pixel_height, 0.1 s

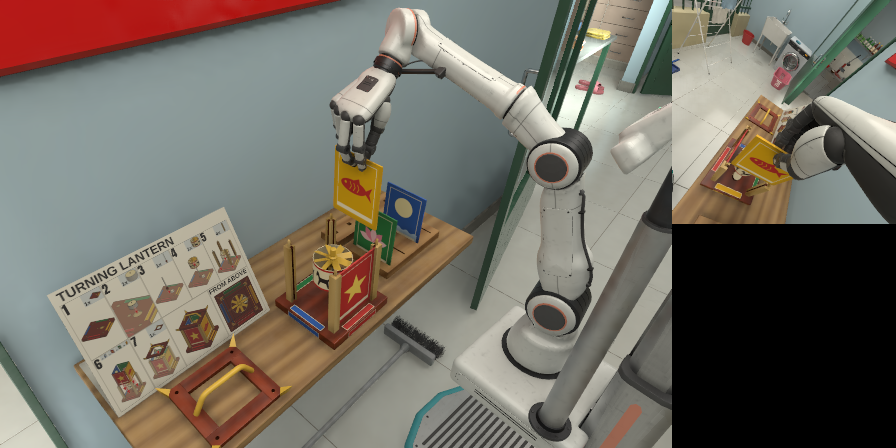R 69 528 927, -5 100 -5, -69 -7 -72, 0, tips 21 55 176, 34 75 178, 9 75 177, -15 61 79, -31 59 72. Base. Camera 948, 2 61 79, 100 -3 0

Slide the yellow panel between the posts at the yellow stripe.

R359162411499497500500t502514495i499493498m500494497r500500500l501500501 B500500500
